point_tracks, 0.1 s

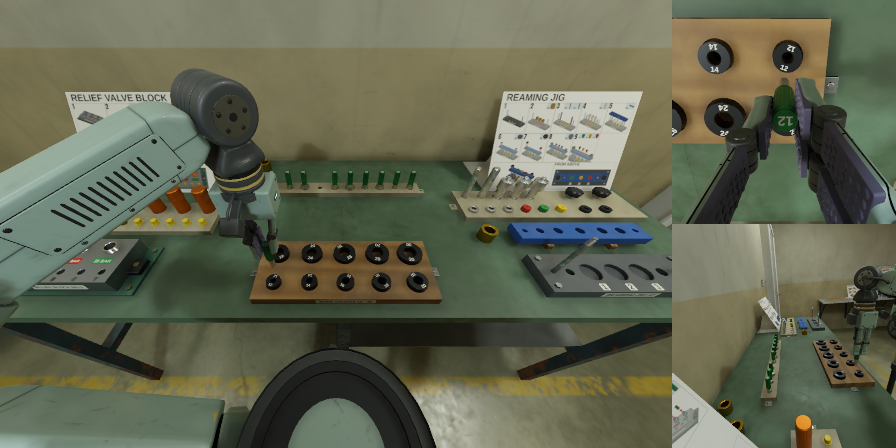R -134 40 428, 0 69 73, -100 0 0, 15. Base. Head 0 46. Camera 474, 0 -69 -72
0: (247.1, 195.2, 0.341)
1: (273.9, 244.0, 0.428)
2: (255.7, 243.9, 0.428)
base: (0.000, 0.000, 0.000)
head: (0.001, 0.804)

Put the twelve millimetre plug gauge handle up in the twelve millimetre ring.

0: (244.3, 209.1, 0.342)
1: (270.2, 255.5, 0.428)
2: (255.1, 255.4, 0.428)
